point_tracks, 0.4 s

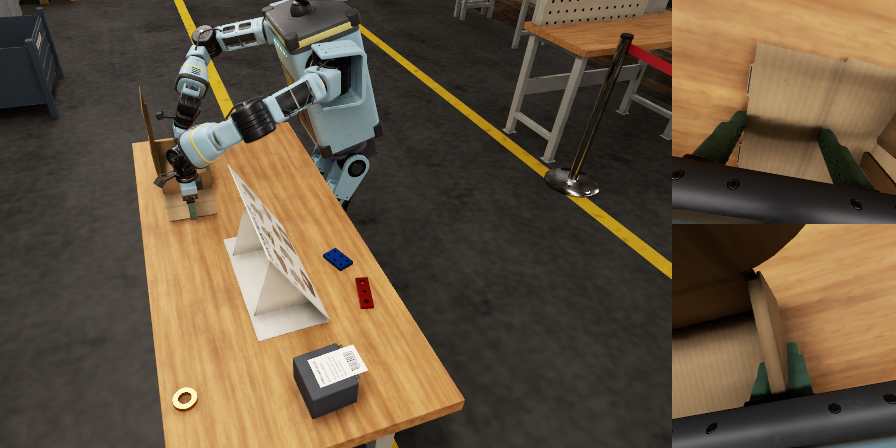R -619 -269 1917, -39 79 46, -33 -59 74, 9. L -477 -55 1654, -5 75 66, -34 -63 70, 81. Base. Camera 1810, 3 -79 -62
0: (181.2, 125.1, 1.861)
1: (173.7, 154.7, 1.906)
2: (173.0, 151.0, 1.927)
10: (185.4, 177.0, 1.575)
11: (188.6, 197.3, 1.689)
12: (192.7, 216.0, 1.619)
base: (0.000, 0.000, 0.000)

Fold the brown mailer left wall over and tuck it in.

0: (182.7, 127.0, 1.868)
1: (174.0, 155.6, 1.914)
2: (173.5, 153.0, 1.929)
10: (175.9, 178.3, 1.566)
11: (187.3, 195.6, 1.687)
12: (191.6, 214.9, 1.619)
